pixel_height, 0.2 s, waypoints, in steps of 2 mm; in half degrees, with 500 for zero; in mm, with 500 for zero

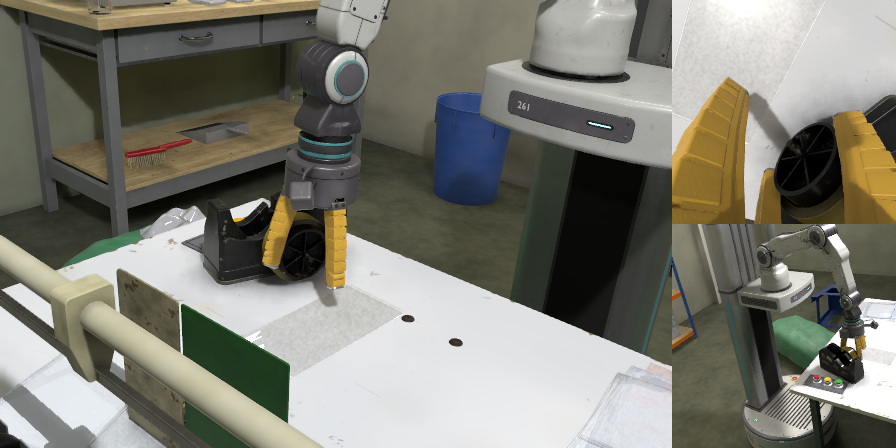R -6 416 781, -5 100 -3, -100 -5 -1, 78. Camera 1212, 2 41 91, 100 -5 0

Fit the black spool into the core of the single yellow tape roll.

R317267400501500500485
